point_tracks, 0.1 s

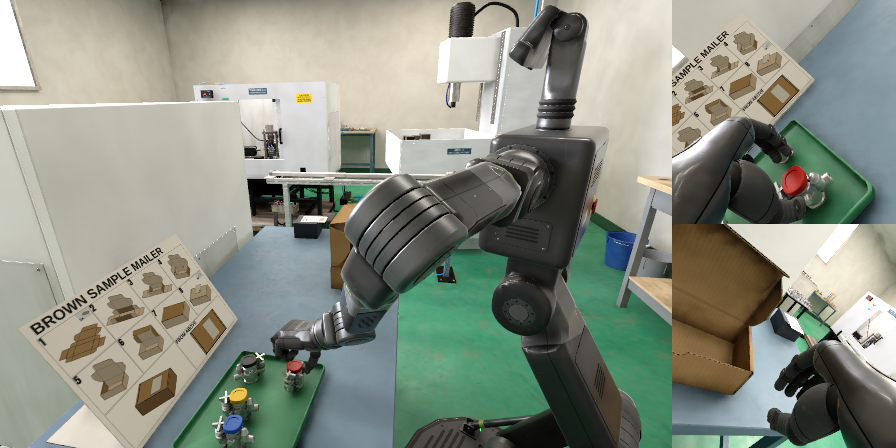R 272 19 1284, -27 82 51, -78 -49 38, 21, tips 15 29 124, 21 64 125, 4 65 126, -13 66 121, -28 67 109. L -88 295 754, -20 86 46, 84 40 -38, 48, tips 15 -15 124, 24 -78 125, 6 -78 125, -10 -40 66, -21 -39 60. Base. Camera 1409, -2 -94 -34
0: (421.5, 200.5, 1.223)
1: (413.5, 231.0, 1.276)
2: (404.0, 225.5, 1.292)
3: (0.015, 0.029, 0.124)
4: (0.021, 0.064, 0.125)
5: (0.004, 0.065, 0.126)
6: (-0.013, 0.066, 0.121)
7: (-0.028, 0.067, 0.109)
10: (303.3, 318.0, 0.699)
11: (307.1, 367.6, 0.741)
12: (282.2, 350.5, 0.767)
13: (0.015, -0.015, 0.124)
14: (0.024, -0.078, 0.125)
15: (0.006, -0.078, 0.125)
16: (-0.010, -0.040, 0.066)
17: (-0.021, -0.039, 0.060)
base: (0.000, 0.000, 0.000)

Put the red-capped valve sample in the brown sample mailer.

0: (421.6, 200.5, 1.223)
1: (413.6, 231.0, 1.276)
2: (404.0, 225.4, 1.292)
4: (0.022, 0.064, 0.125)
5: (0.004, 0.065, 0.125)
10: (304.0, 322.5, 0.703)
11: (307.5, 371.5, 0.745)
12: (283.0, 354.5, 0.771)
13: (0.015, -0.015, 0.125)
14: (0.024, -0.077, 0.125)
15: (0.006, -0.077, 0.125)
